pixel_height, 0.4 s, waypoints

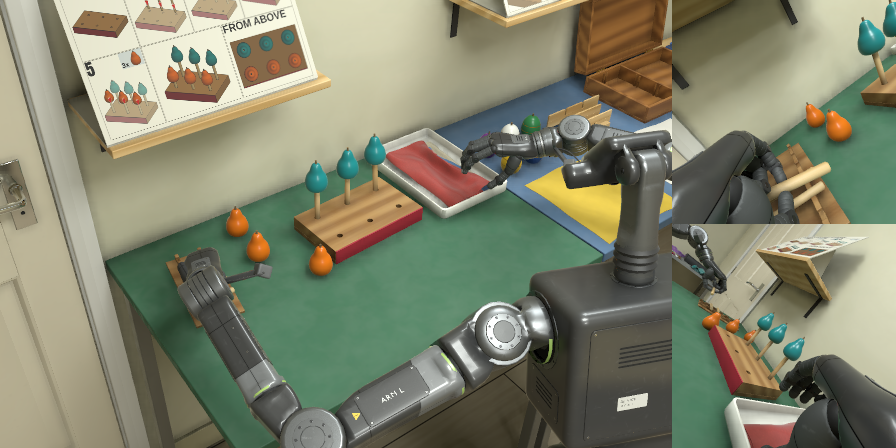R 323 988 1415, -58 82 3, -82 -58 0, 62, tips 15 8 124, 21 85 125, 4 85 125, -13 86 121, -27 88 109. L -229 1006 1079, 2 92 39, 34 36 -87, 1, tips 18 -34 106, 19 -57 108, 6 -43 67, -10 -40 61, -21 -40 55. Base. Camera 1083, 0 62 78, 100 0 0

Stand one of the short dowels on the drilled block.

R478175095500500500501t500499500i500500500m500500500l500500500 L253248107493515551499t500499499i500503499m500500500r500500500l501500500 B500500500
